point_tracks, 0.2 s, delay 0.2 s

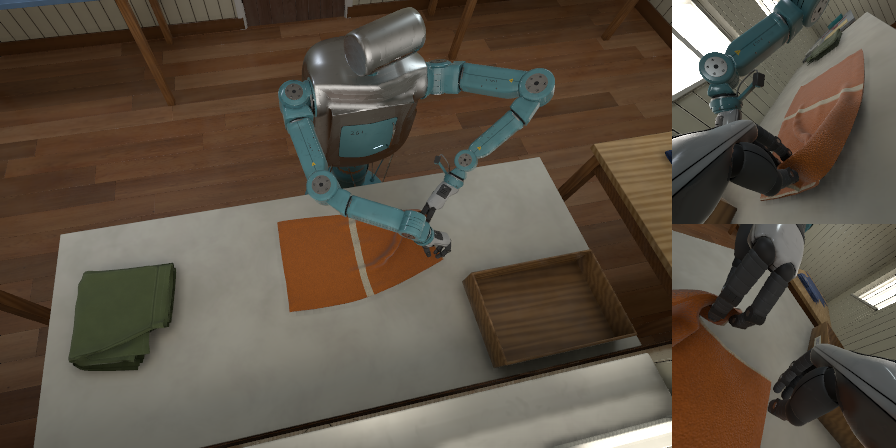R 319 96 1248, 2 61 79, 99 -14 9, 10, tips 15 34 124, 21 59 125, 4 60 125. L 310 -28 1297, -17 61 78, 56 -59 58, 0, tips 18 -41 124, 25 -57 126, 3 -53 124. Base. Camera 1208, 3 -45 -89
0: (439.2, 230.4, 1.153)
1: (427.6, 252.9, 1.247)
2: (436.4, 251.6, 1.249)
3: (0.015, 0.034, 0.124)
4: (0.021, 0.059, 0.125)
5: (0.004, 0.060, 0.125)
10: (438.9, 191.2, 1.204)
11: (426.9, 213.2, 1.303)
12: (424.4, 216.5, 1.291)
13: (0.018, -0.041, 0.124)
14: (0.025, -0.057, 0.126)
15: (0.003, -0.053, 0.124)
base: (0.000, 0.000, 0.000)

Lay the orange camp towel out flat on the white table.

0: (440.8, 233.7, 1.180)
1: (429.3, 255.7, 1.273)
2: (437.8, 254.3, 1.276)
3: (0.015, 0.035, 0.124)
4: (0.021, 0.059, 0.126)
5: (0.004, 0.059, 0.125)
13: (0.019, -0.069, 0.110)
14: (0.020, -0.036, 0.116)
15: (0.004, -0.046, 0.120)
